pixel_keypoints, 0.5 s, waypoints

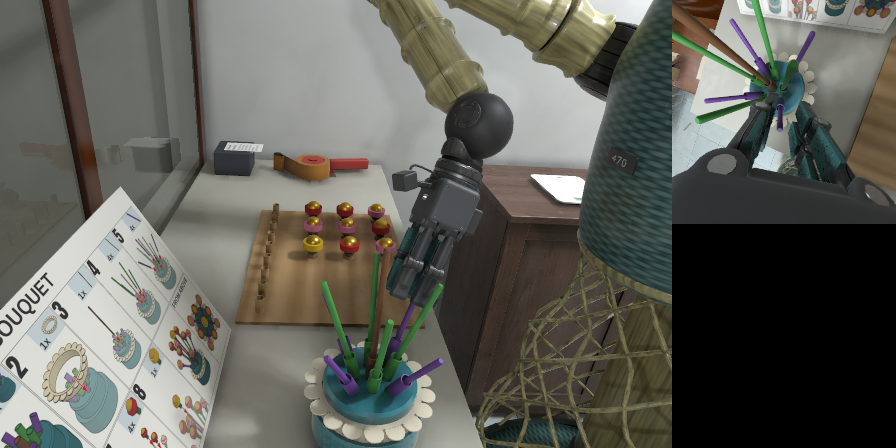R 98 83 633, -39 92 6, -12 -11 99, 26. Base. Camera 1324, 6 -89 -45

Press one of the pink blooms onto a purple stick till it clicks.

R609404591586525578572511619 B500500500
